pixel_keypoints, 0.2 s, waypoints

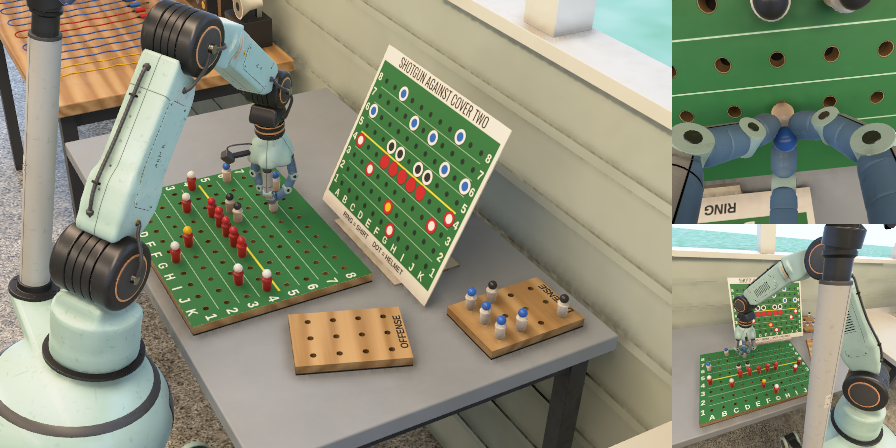R -129 -59 1975, 0 80 60, 13 -59 79, 9, tips 0 -11 145, 11 6 145, -11 6 145. Base. Camera 1092, 1 -84 -55

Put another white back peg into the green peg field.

R434391504435473501439456506t500523485i469483475m531484475 B500500500
